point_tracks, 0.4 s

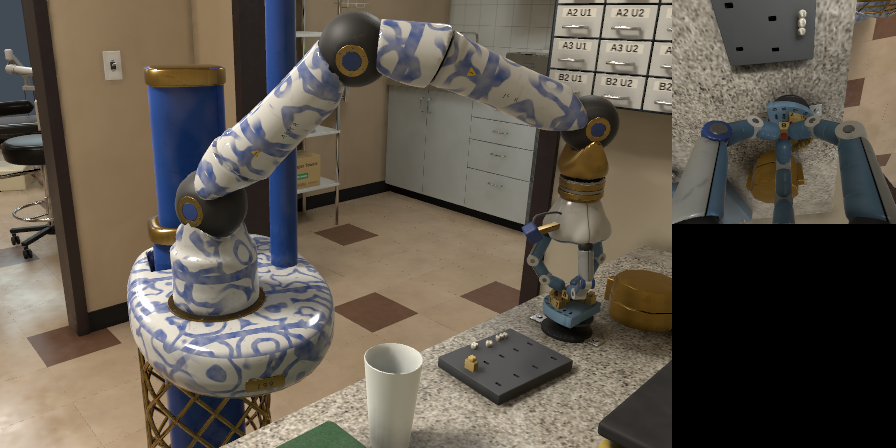R 346 99 911, 4 93 37, 0 -37 93, 11, tips 0 -14 133, 12 7 134, -12 6 133. Base. Camera 463, 1 -95 -32
0: (576.9, 214.5, 0.866)
1: (571.7, 294.9, 0.896)
2: (564.3, 285.0, 0.925)
3: (0.000, -0.014, 0.133)
4: (0.012, 0.007, 0.134)
5: (-0.012, 0.006, 0.133)
base: (0.000, 0.000, 0.000)

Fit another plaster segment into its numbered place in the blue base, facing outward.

0: (576.5, 216.7, 0.865)
1: (570.4, 295.0, 0.902)
2: (565.7, 288.5, 0.920)
3: (0.000, -0.011, 0.131)
4: (0.008, 0.003, 0.131)
5: (-0.009, 0.004, 0.131)
